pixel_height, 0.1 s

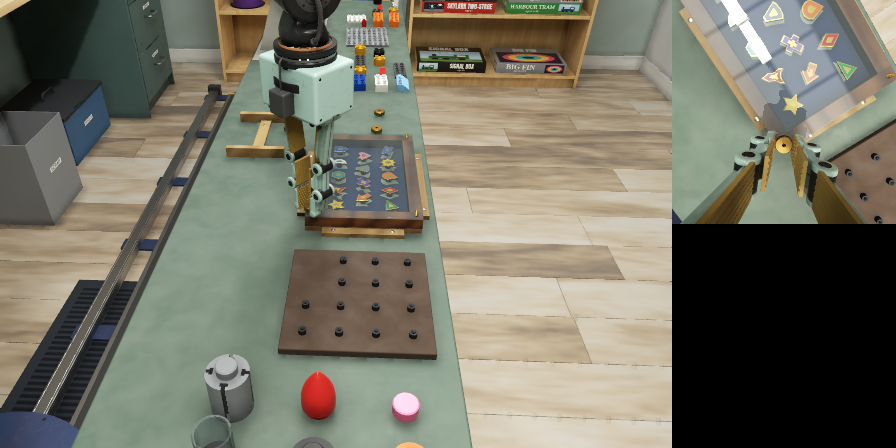R -43 527 786, 0 100 0, 73 0 -69, 23. Base. Camera 589, 0 60 80, 100 0 0

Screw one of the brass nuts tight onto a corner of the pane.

R310196063500525500515 B500500500
